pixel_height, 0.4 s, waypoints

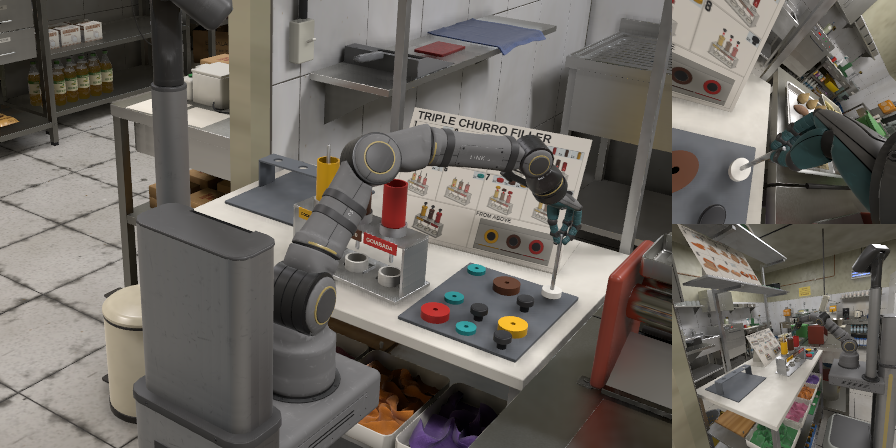R 464 742 1613, 0 100 0, 90 0 43, 0, tips 13 33 105, 20 46 106, 6 47 105. Base. Camera 890, 1 41 91, 100 -3 0

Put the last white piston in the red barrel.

R497176265500487501499t501504499i499498499m500498500 B500500500
